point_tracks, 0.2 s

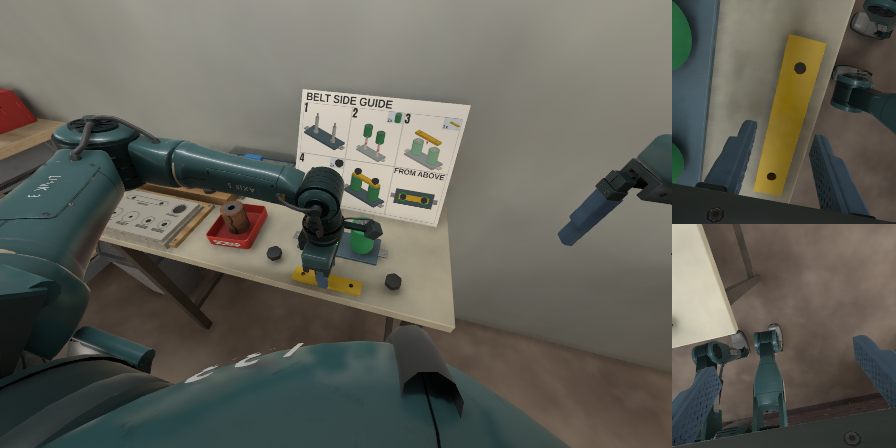R 351 24 280, 0 70 71, 96 20 -19, 110. L -20 100 493, 1 69 72, -26 70 -67, 45. Base. Head 16 46. Camera 466, 0 -69 -72
0: (756.7, 151.0, 0.195)
1: (565.2, 232.0, 0.293)
2: (695.8, 255.1, 0.268)
10: (323.1, 232.6, 0.406)
11: (320.9, 284.0, 0.471)
12: (329.9, 258.3, 0.514)
base: (0.000, 0.000, 0.000)
head: (0.278, 0.804)

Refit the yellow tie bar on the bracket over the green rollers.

0: (756.6, 150.7, 0.195)
1: (565.2, 231.8, 0.293)
2: (695.8, 254.9, 0.268)
10: (323.0, 240.4, 0.421)
11: (320.9, 289.1, 0.486)
12: (329.6, 263.7, 0.529)
head: (0.276, 0.803)
